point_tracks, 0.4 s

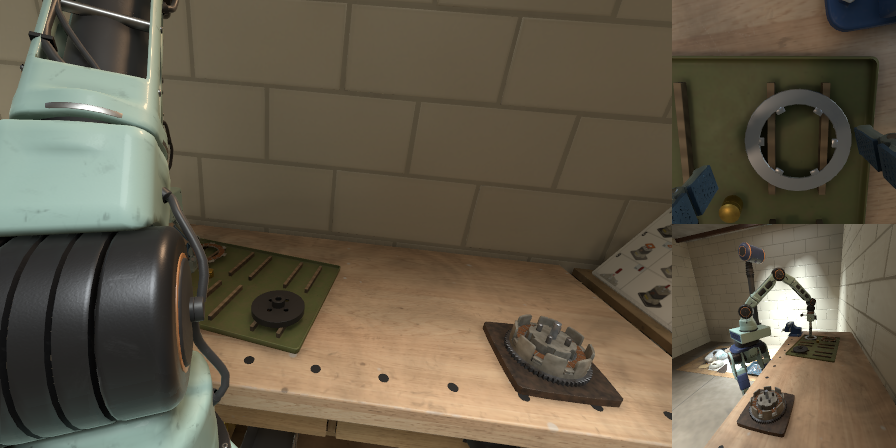R -396 97 708, -8 93 35, -100 -7 -5, 126. Base. Camera 1320, 8 -93 -36
0: (154.6, 216.2, 0.666)
1: (193.6, 267.8, 0.711)
2: (127.9, 263.6, 0.705)
base: (0.000, 0.000, 0.000)

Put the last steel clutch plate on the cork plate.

0: (149.4, 226.1, 0.676)
1: (188.5, 275.9, 0.724)
2: (123.0, 272.3, 0.714)
